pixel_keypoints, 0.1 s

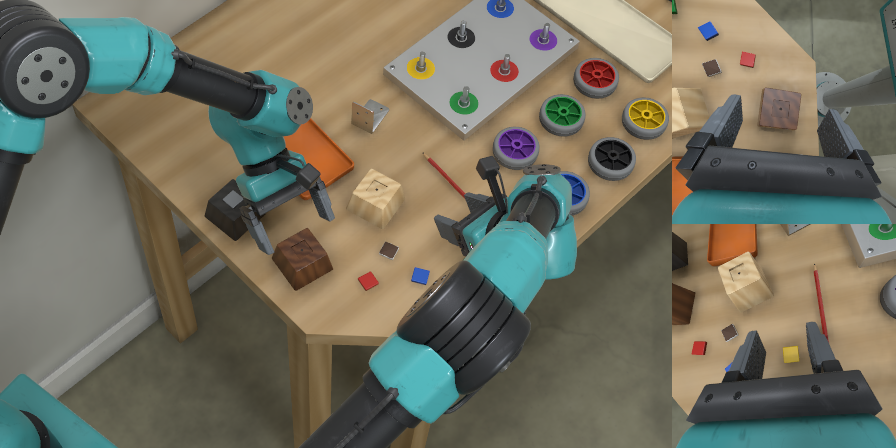R 187 -12 1649, -52 -22 82, 77 -54 34, 52. L -61 5 1600, 35 86 36, -84 46 -29, 94. Camera 1461, 1 -52 -86

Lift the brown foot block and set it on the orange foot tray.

R672517501603507501639469501 L428397501426532500491478500
